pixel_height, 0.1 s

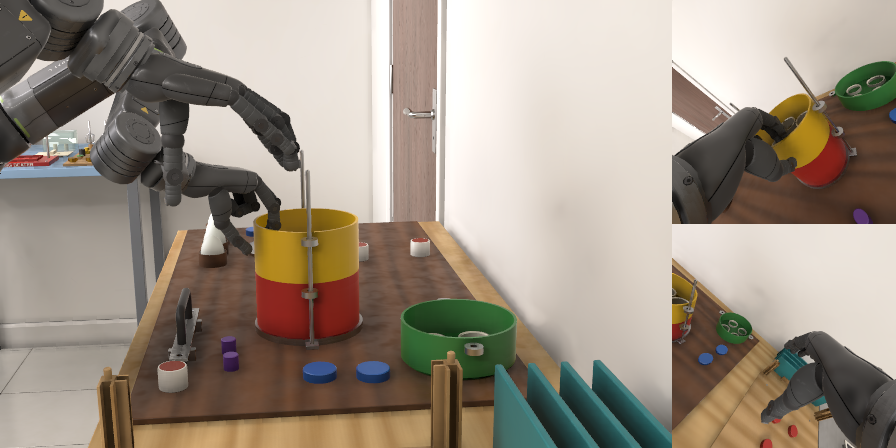R -108 154 841, 25 97 7, 93 -26 26, 96, tips 15 -12 123, 21 106 124, 4 106 125, -13 107 122, -28 104 102. L -115 303 1168, 33 92 19, -79 38 -47, 25, tips 15 -27 125, 23 -66 125, 7 -67 125, -10 -41 64, -22 -40 57. Base. Camera 456, 0 24 97, 100 2 0

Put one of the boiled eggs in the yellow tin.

R229174302 L256237153500500500499t500500500i500500500m500500500r500501502l500500502 B500500500
